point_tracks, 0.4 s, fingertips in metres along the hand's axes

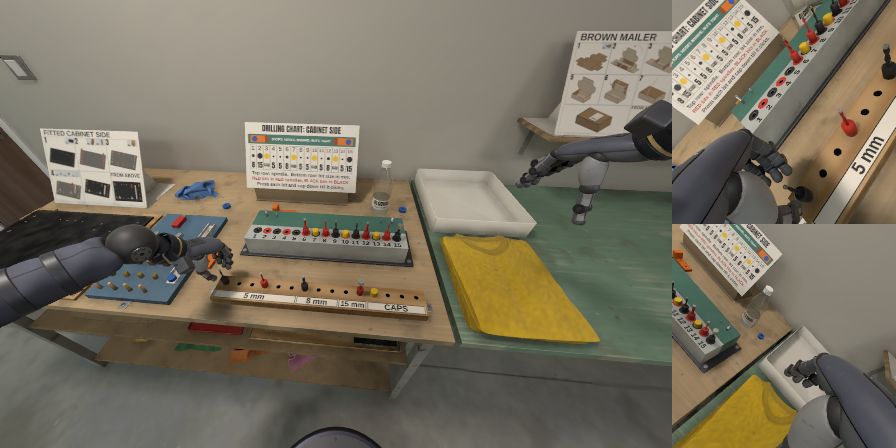R 398 -48 422, 0 75 66, -18 -65 74, 96, tips 15 -12 123, 21 106 124, 4 106 125, -13 107 122, -28 104 102. L -313 127 610, 0 75 66, -46 59 -67, 28, tips 15 -25 124, 21 -69 126, 4 -69 125, -12 -69 121, -27 -71 109. Base. Camera 580, 0 -75 -66
0: (597.3, 131.8, 0.342)
1: (578.3, 216.8, 0.379)
2: (523.3, 181.3, 0.465)
3 thumb: (0.015, -0.012, 0.123)
4 index: (0.021, 0.106, 0.124)
5 middle: (0.004, 0.106, 0.125)
6 ring: (-0.013, 0.107, 0.122)
7 little: (-0.028, 0.104, 0.102)
10: (201.6, 238.5, 0.531)
11: (211.7, 276.5, 0.594)
12: (226.0, 263.5, 0.627)
13 thumb: (0.015, -0.025, 0.124)
14 index: (0.021, -0.069, 0.126)
15 middle: (0.004, -0.069, 0.125)
16 ring: (-0.012, -0.069, 0.121)
17 little: (-0.027, -0.071, 0.109)
base: (0.000, 0.000, 0.000)

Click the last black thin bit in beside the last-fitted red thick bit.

0: (597.0, 132.0, 0.343)
1: (578.0, 216.8, 0.380)
2: (523.2, 181.4, 0.465)
10: (207.4, 248.5, 0.555)
11: (216.4, 284.0, 0.618)
12: (230.0, 271.1, 0.650)
14 index: (0.020, -0.069, 0.125)
16 ring: (-0.012, -0.069, 0.122)
17 little: (-0.027, -0.070, 0.109)
